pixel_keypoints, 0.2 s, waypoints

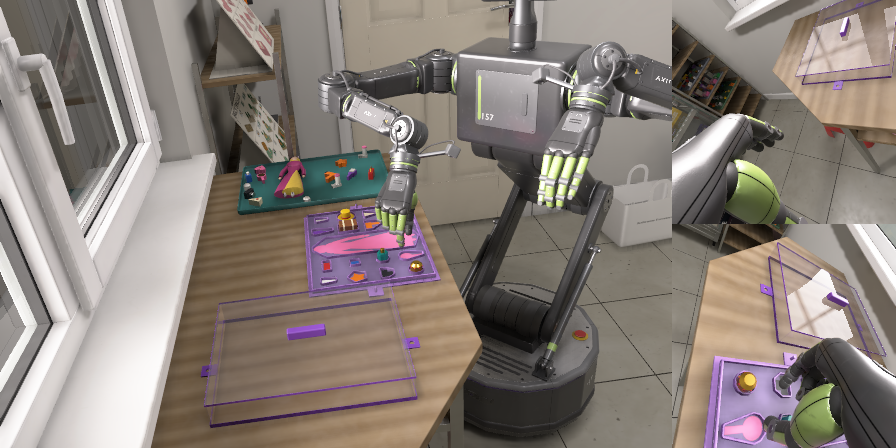R 150 25 1319, 11 87 49, -41 49 -77, 19, tips 15 23 124, 15 71 125, 6 43 74, -10 40 65, -21 39 59. L 402 -68 1094, 11 86 49, 65 -44 62, 96, tips 15 12 123, 21 -106 124, 4 -106 125, -13 -107 122, -28 -104 102. Base. Camera 762, -11 -86 -49

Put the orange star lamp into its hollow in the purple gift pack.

R549425538556490538549505535t500496500i500504500m500500501r500500501l500500500 L725348501733423501706461501 B500500500
